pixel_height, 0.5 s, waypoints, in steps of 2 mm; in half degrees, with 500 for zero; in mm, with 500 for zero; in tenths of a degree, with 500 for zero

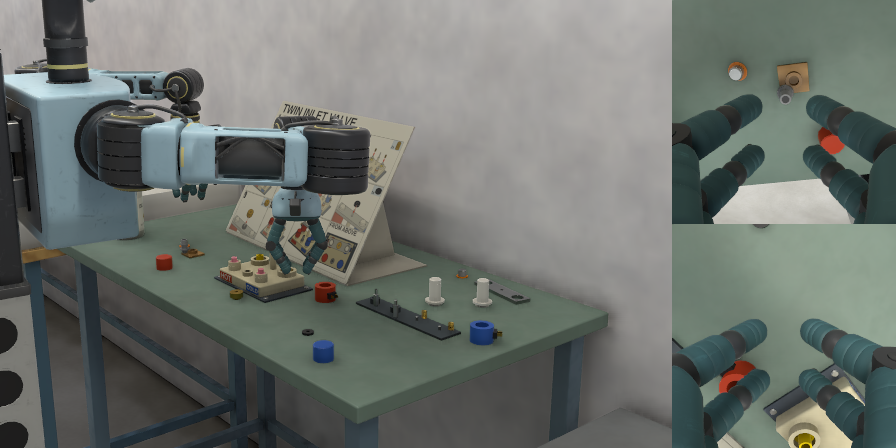R -70 490 1505, -1 100 -9, -100 -1 -2, 19, tips 19 -18 131, 19 18 131, -19 18 131, -19 -18 131. L -309 447 1858, 0 100 0, 51 0 -86, 26, tips 19 21 131, 19 -21 131, -19 -21 131, -19 21 131. Base. Camera 1354, 0 27 96, 100 1 0

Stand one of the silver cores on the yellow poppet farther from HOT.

R398282422509481500501t500500500i500500500m500500500r500500500 L188191454500500500501t500500500i500500500m500500500r500500500 B500500500
